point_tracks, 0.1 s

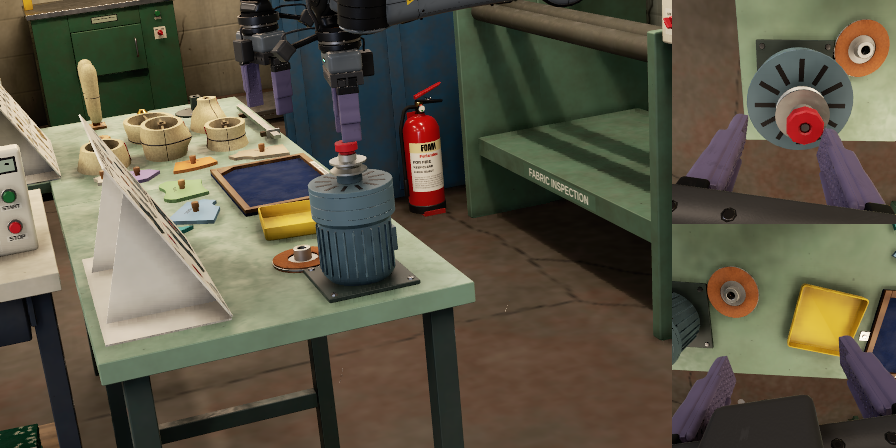R -114 -207 1910, 11 94 31, -53 -21 82, 94. L 18 -145 1696, 10 95 31, -13 -29 95, 62. Base. Camera 644, -11 -94 -31
0: (259.2, 31.6, 1.873)
1: (284.6, 106.0, 1.863)
2: (252.6, 97.9, 1.957)
10: (339.3, 48.7, 1.659)
11: (343.5, 121.9, 1.735)
12: (350.9, 133.4, 1.657)
base: (0.000, 0.000, 0.000)

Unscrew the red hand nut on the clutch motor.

0: (259.2, 31.7, 1.872)
1: (284.6, 106.1, 1.862)
2: (252.7, 97.9, 1.956)
10: (334.8, 48.3, 1.676)
11: (345.0, 120.0, 1.752)
12: (341.3, 132.7, 1.674)
